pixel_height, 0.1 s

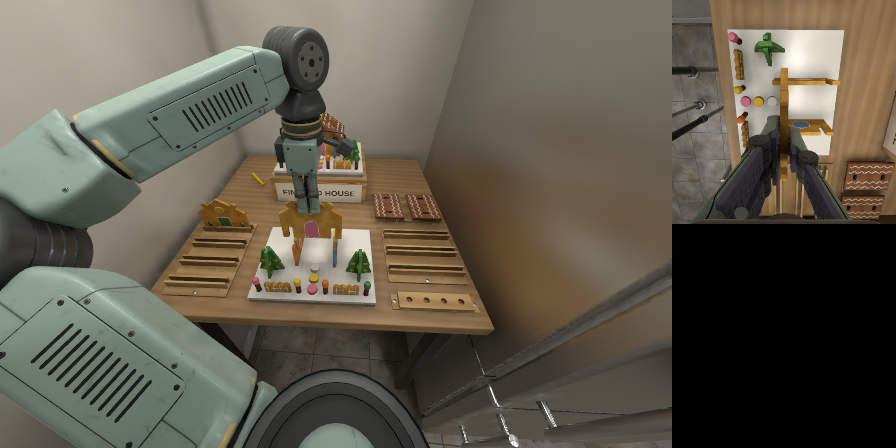R -56 289 374, -1 100 1, 4 -1 100, 8. Base. Head 0 43. Camera 504, 0 68 73, 100 0 0

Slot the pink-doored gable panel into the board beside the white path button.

R310207201500500499501 B500500500
